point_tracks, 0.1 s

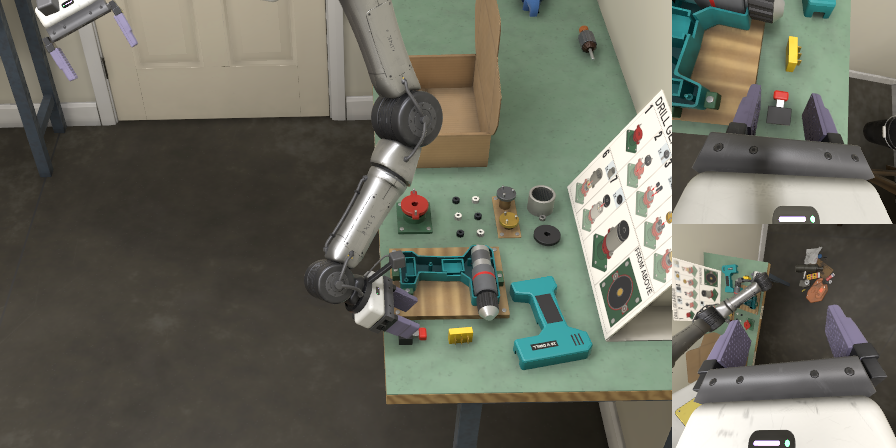R -356 -254 1464, 47 85 24, -87 50 -5, 94. L 132 170 1789, 83 39 39, 0 71 -71, 53. Base. Camera 1453, -3 -71 -71
0: (56.6, -17.2, 1.436)
1: (132.6, 36.4, 1.467)
2: (66.4, 73.3, 1.462)
10: (352.8, 291.4, 1.742)
11: (407.5, 330.5, 1.763)
12: (405.5, 300.0, 1.814)
base: (0.000, 0.000, 0.000)

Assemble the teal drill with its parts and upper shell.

0: (56.4, -17.2, 1.436)
1: (132.5, 36.4, 1.467)
2: (66.3, 73.2, 1.462)
10: (353.0, 297.5, 1.754)
11: (407.3, 336.3, 1.775)
12: (405.3, 305.9, 1.826)
